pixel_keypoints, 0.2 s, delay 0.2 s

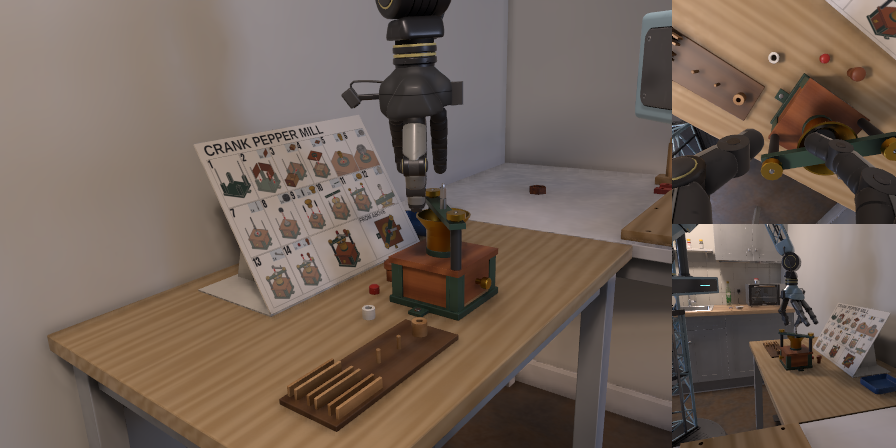R 119 -49 855, 6 96 28, 18 -29 94, 40, tips 0 -32 175, 30 123 157, 0 31 178, -30 123 159. Base. Camera 1212, -6 -96 -28

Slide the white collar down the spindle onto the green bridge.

R551384519565510524543498511t500500500i500501499m500500500r500503497 B500500500
